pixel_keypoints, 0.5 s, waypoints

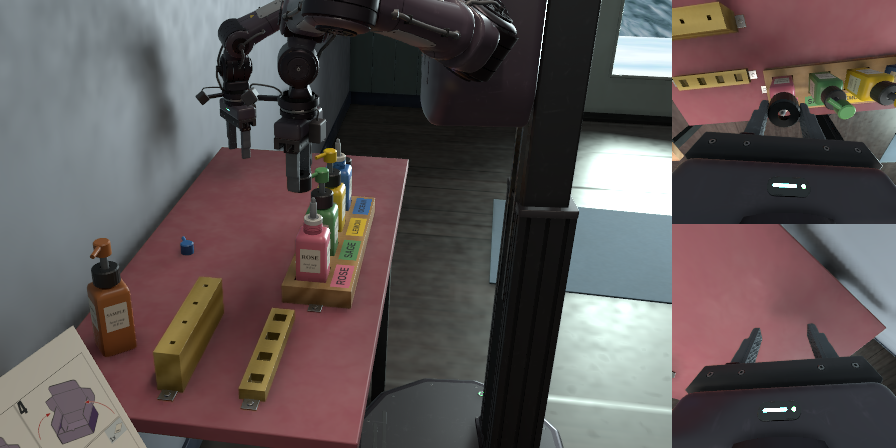R -243 -189 1912, -1 89 45, -53 -39 75, 66. L -65 -79 1353, -1 90 44, 33 -42 85, 43. Base. Camera 762, 1 -89 -45

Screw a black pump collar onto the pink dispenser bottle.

R401318500 L476346496481434494471451500 B500500500
